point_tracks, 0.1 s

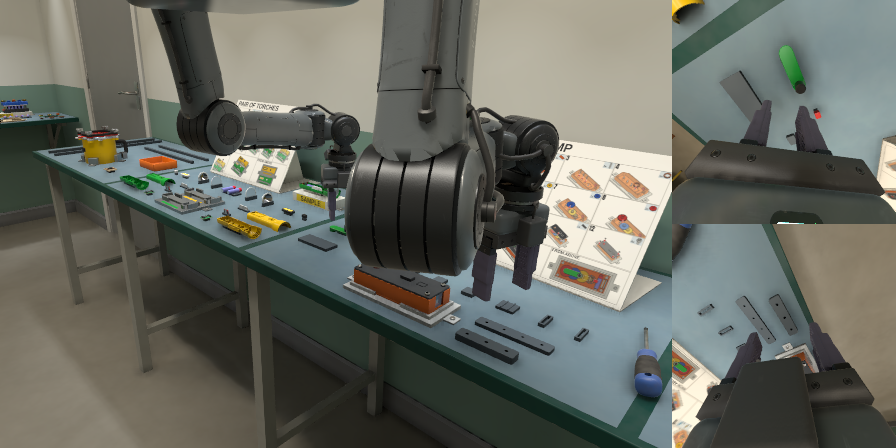R 246 89 715, -1 94 34, -89 15 -44, 70. L 14 -24 1189, 0 94 33, 99 -5 14, 36. Base. Camera 1245, 0 -94 -34
0: (512.6, 206.2, 0.674)
1: (523.2, 277.3, 0.735)
2: (478.4, 289.7, 0.695)
10: (340.9, 165.2, 1.149)
11: (351.7, 212.7, 1.193)
12: (329.3, 213.7, 1.185)
base: (0.000, 0.000, 0.000)

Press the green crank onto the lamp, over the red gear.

0: (512.3, 206.5, 0.674)
1: (523.1, 277.7, 0.735)
2: (478.1, 290.0, 0.696)
10: (335.7, 163.8, 1.190)
11: (345.0, 208.5, 1.243)
12: (325.8, 211.8, 1.218)
